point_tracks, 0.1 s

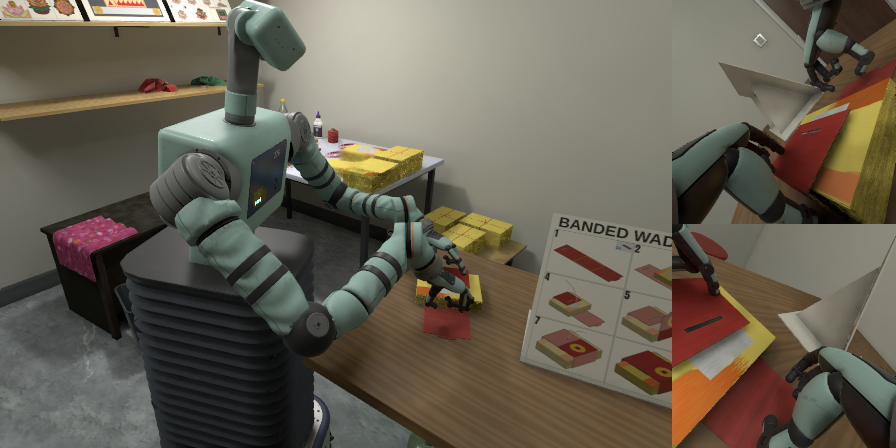R 248 191 952, 1 87 50, 97 10 -20, 28, tips 13 12 93, 13 68 95, 5 37 62. L 289 122 1093, 30 95 11, -65 12 75, 48, tips 12 2 104, 13 -80 105, 5 -37 62. Base. Camera 602, 1 -91 -42
0: (453.4, 264.6, 0.892)
1: (435.5, 307.2, 0.957)
2: (457.9, 310.2, 0.947)
3: (0.013, 0.012, 0.093)
4: (0.013, 0.068, 0.095)
5: (0.005, 0.037, 0.062)
10: (435.3, 226.5, 1.080)
11: (437.3, 271.5, 1.118)
12: (459.9, 270.4, 1.067)
13: (0.012, 0.002, 0.104)
14: (0.013, -0.080, 0.105)
15: (0.005, -0.037, 0.062)
base: (0.000, 0.000, 0.000)

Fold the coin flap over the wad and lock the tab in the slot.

0: (454.1, 268.4, 0.876)
1: (436.1, 313.8, 0.934)
2: (457.9, 316.9, 0.925)
3: (0.013, 0.013, 0.091)
4: (0.013, 0.066, 0.092)
5: (0.005, 0.036, 0.062)
10: (435.4, 226.7, 1.080)
11: (437.4, 271.7, 1.118)
12: (459.9, 270.7, 1.068)
13: (0.013, 0.002, 0.104)
